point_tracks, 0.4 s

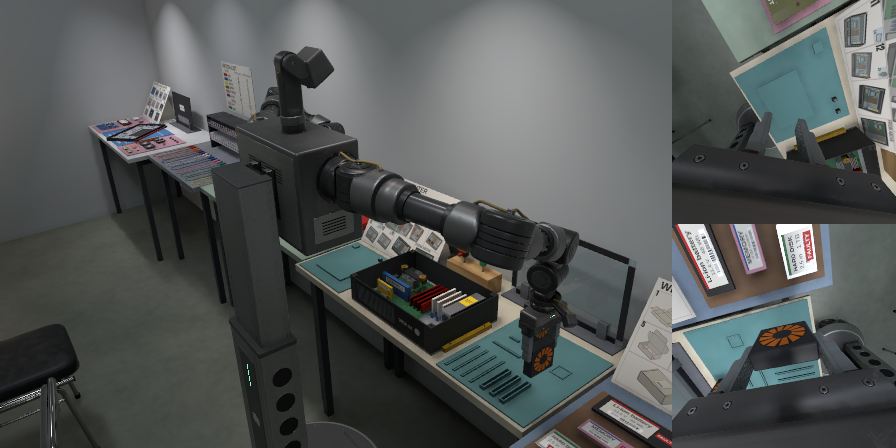R 486 297 1341, 7 90 42, -84 28 -46, 80. L -8 -55 2084, 7 90 42, 99 -3 -10, 33. Base. Camera 1054, -7 -91 -42
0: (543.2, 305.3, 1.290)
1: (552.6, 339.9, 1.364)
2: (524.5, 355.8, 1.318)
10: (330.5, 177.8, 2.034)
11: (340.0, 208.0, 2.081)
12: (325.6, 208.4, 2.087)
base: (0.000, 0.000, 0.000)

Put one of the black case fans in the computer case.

0: (538.8, 302.9, 1.299)
1: (546.5, 338.0, 1.372)
2: (522.0, 352.6, 1.328)
10: (330.4, 177.8, 2.034)
11: (340.0, 208.0, 2.081)
12: (325.6, 208.4, 2.087)
